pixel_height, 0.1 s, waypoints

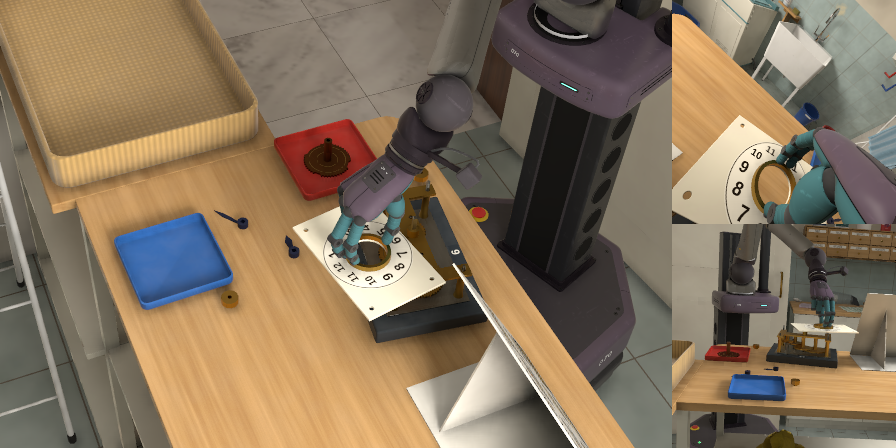R 100 1199 1055, -1 100 -2, -84 -2 -54, 48, tips 15 15 124, 24 76 126, 6 80 126, -10 43 57, -22 42 51. Camera 1363, 3 74 67, 100 -4 0

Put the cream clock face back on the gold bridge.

R400212173501525500486t503531492i499487498m500483496r499500501l500500500
